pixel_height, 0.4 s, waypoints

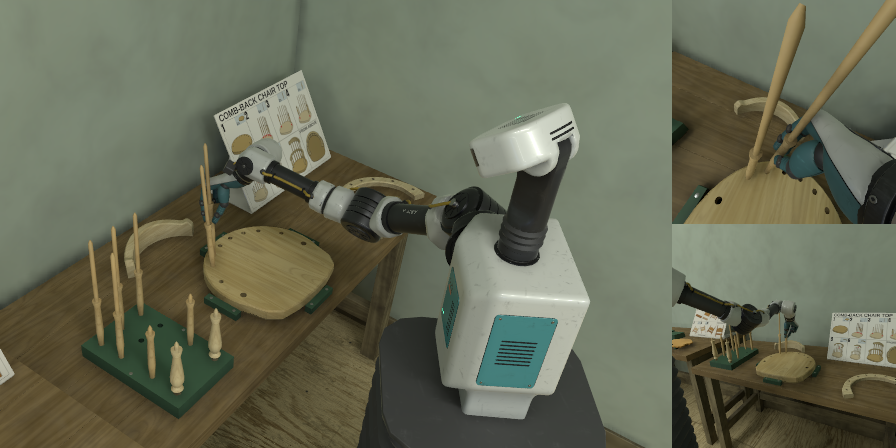R -182 1090 1438, -12 95 -30, -84 7 54, 5, tips 14 36 125, 24 55 126, 6 57 126, -10 43 56, -22 42 51. Base. Camera 1244, 7 60 80, 99 -12 0

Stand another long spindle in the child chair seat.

R211219146500500500495t504516494i498490496m500491496r500500500l501499500
